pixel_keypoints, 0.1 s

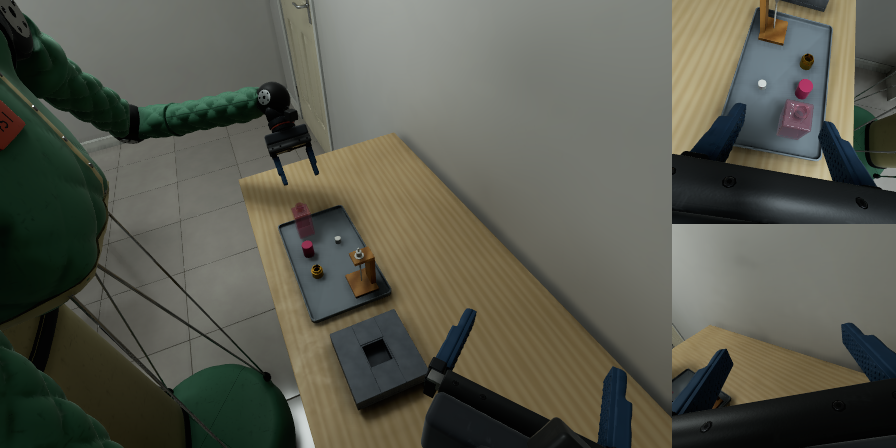R 177 115 329, 56 -49 67, 83 29 -48, 110. L -93 -126 955, 34 94 2, -93 33 -16, 74. Camera 739, -11 -70 -70

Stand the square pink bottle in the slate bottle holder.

R660869500 L443379507441453511474437512
